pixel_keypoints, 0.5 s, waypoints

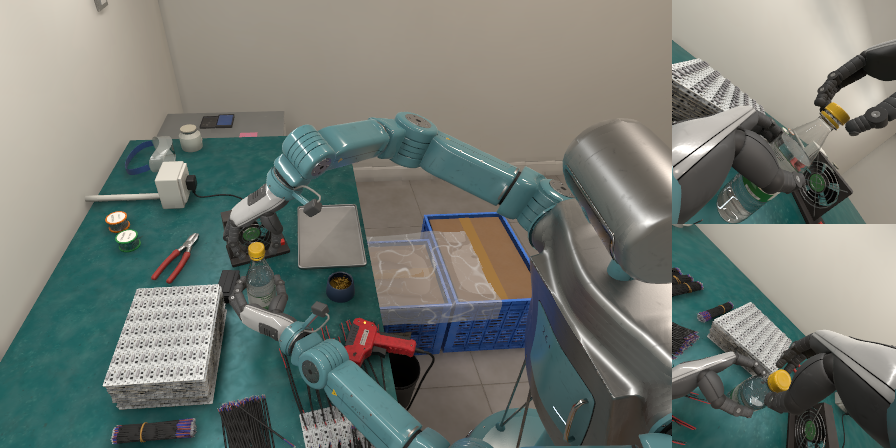R -148 48 826, 0 77 64, -100 5 -7, 40, tips 15 19 124, 24 74 125, 6 74 126. L -154 117 889, -16 -63 76, 99 -9 13, 49, tips 14 -14 124, 21 -77 125, 4 -78 125. Camera 780, 1 -77 -64

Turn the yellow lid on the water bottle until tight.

R414459501438528512405544489t500500500i500500500m500500500 L425656500436583499410587501t501470493i500520495m500510497
